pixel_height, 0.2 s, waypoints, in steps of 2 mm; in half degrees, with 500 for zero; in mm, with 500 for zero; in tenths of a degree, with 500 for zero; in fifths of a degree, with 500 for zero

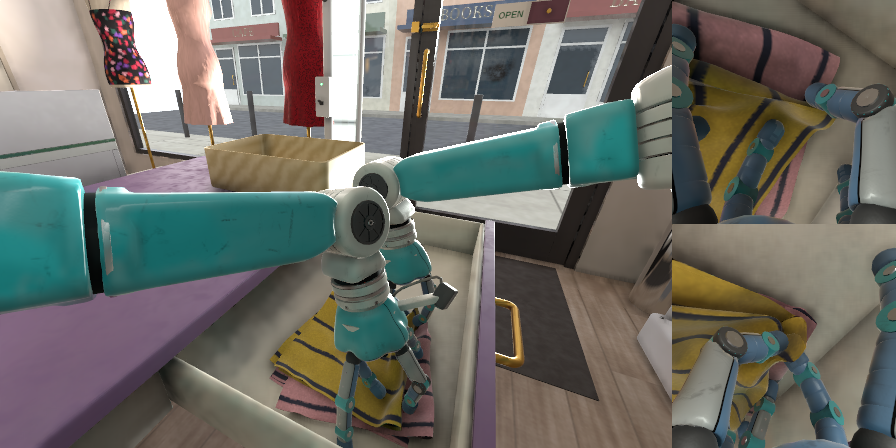R 118 328 339, 24 95 -22, 71 -33 -62, 0, tips 0 -6 120, 75 0 122, 0 6 120, -83 0 119. L 59 330 222, 24 95 -21, 71 -31 -63, 24, tips 0 29 123, 76 0 122, 0 -9 123, -75 0 122. Base. Head -12 26. Camera 1044, 0 44 90, 100 0 0

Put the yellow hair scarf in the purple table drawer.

R411318358t500518487i500500500m500474479r498500498 L385391357500500500504t500502500i500500500m500500500r499500500 B500500500 E500500
